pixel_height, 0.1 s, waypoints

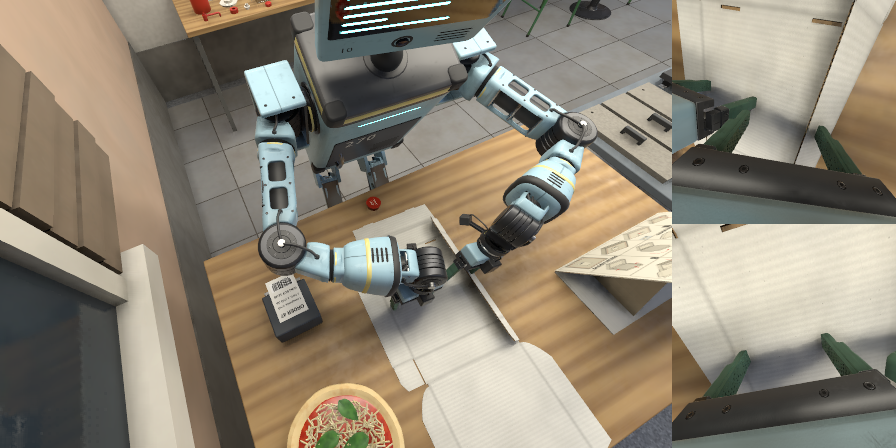R 171 821 255, 0 100 -1, 93 0 36, 99. L 295 776 308, -31 94 -13, 87 33 35, 91. Base. Camera 835, -4 86 52, 100 4 0

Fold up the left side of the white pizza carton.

R411297010501500499501 L468267075505500487499 B500500500
